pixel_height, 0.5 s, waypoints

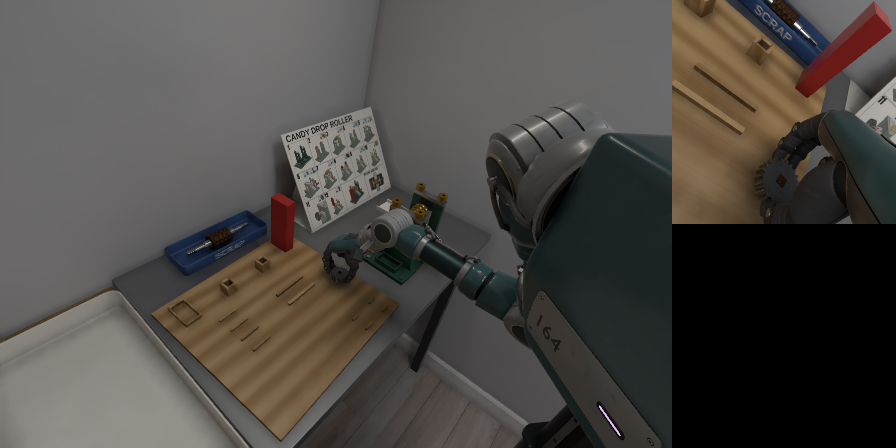R 78 661 672, 0 100 0, -79 0 61, 37, tips 15 18 124, 24 70 125, 6 70 125, -10 40 62, -21 40 56. Base. Camera 703, 6 60 80, 99 -11 0

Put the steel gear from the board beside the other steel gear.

R350250108541496461485t502531491i498485496m500485494r500501495l500501497 B500500500
